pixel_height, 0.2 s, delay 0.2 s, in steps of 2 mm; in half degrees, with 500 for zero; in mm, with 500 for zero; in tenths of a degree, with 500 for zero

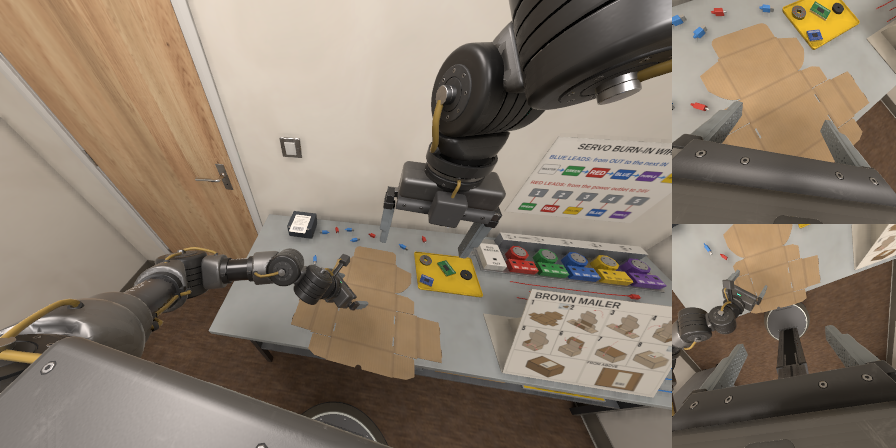R 137 269 227, 0 100 0, 97 0 -25, 110. L 52 660 352, 52 78 34, 57 -2 -82, 110. Base. Camera 1640, 0 71 70, 100 0 0

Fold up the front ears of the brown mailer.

R422240686500500500500 L347296482496476494500 B500500500
